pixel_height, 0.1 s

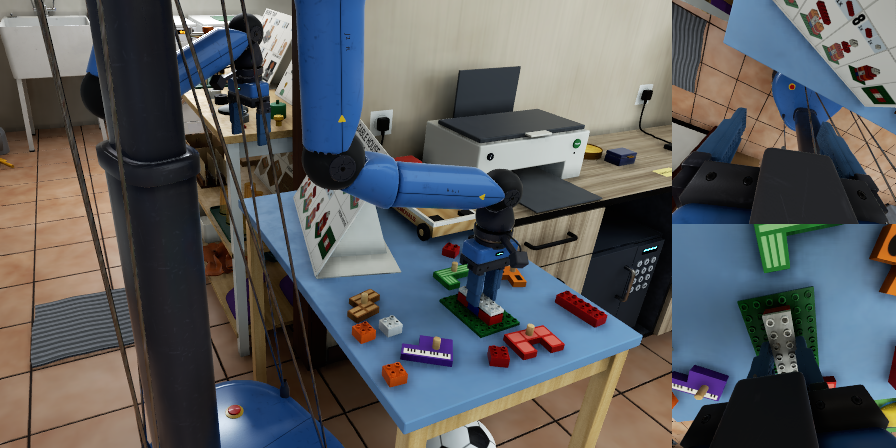R 302 590 874, 0 100 0, 89 0 45, 31. L -185 384 1204, 0 100 0, 67 0 -74, 94. Base. Camera 631, 1 45 89, 100 -3 0

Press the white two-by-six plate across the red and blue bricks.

R479302025500500501470 L250133247500500500500 B500500500
